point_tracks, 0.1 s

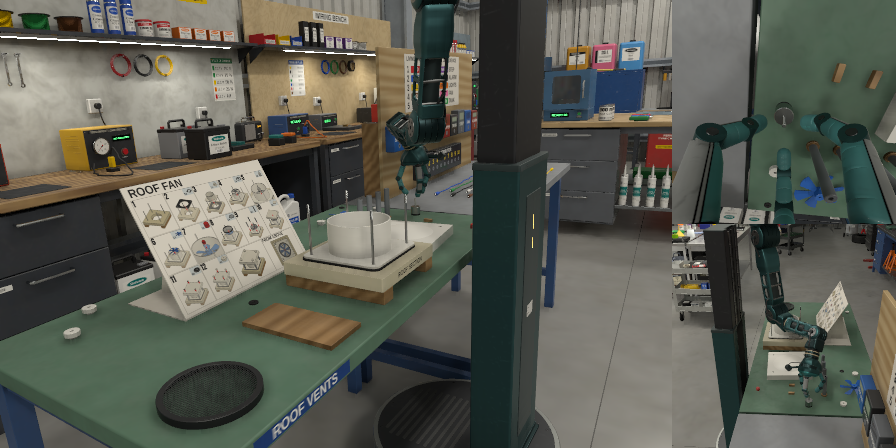R 273 -114 1725, 6 97 25, -80 20 -56, 46, tips 0 -31 153, 27 15 153, -27 16 153. Base. Camera 1233, -6 -96 -26
0: (413.7, 155.1, 1.694)
1: (421.1, 188.4, 1.744)
2: (407.4, 191.5, 1.706)
3: (0.000, -0.031, 0.153)
4: (0.027, 0.015, 0.153)
5: (-0.027, 0.016, 0.153)
base: (0.000, 0.000, 0.000)

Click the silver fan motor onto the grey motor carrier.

0: (413.9, 160.4, 1.698)
1: (421.2, 193.3, 1.748)
2: (407.6, 196.6, 1.711)
3: (0.000, -0.031, 0.152)
5: (-0.028, 0.015, 0.153)
